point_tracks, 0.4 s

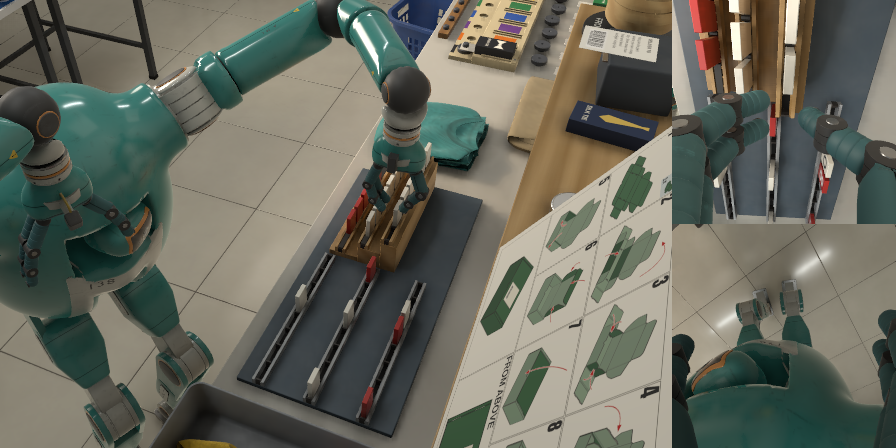R -374 37 980, -1 72 70, -80 42 -44, 126, tips 0 -75 145, 12 74 147, -12 74 147. L 102 -38 1193, -2 71 71, 92 28 -26, 20, tips 0 19 145, 12 -18 147, -12 -18 147. Camera 963, 0 -71 -70
0: (54.3, 186.6, 0.897)
1: (124.6, 227.6, 1.012)
2: (27.6, 271.4, 0.948)
3: (0.000, -0.075, 0.145)
4: (0.012, 0.074, 0.147)
5: (-0.012, 0.074, 0.147)
10: (398.7, 148.3, 1.108)
11: (403.6, 204.7, 1.188)
12: (382.1, 198.5, 1.198)
13: (0.000, 0.019, 0.145)
14: (0.012, -0.018, 0.147)
15: (-0.012, -0.018, 0.147)

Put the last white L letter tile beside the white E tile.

0: (54.3, 187.2, 0.896)
1: (124.6, 228.1, 1.012)
2: (27.7, 271.9, 0.948)
10: (376.0, 186.6, 1.056)
11: (383.4, 242.9, 1.136)
12: (360.9, 236.1, 1.146)
13: (0.000, 0.020, 0.145)
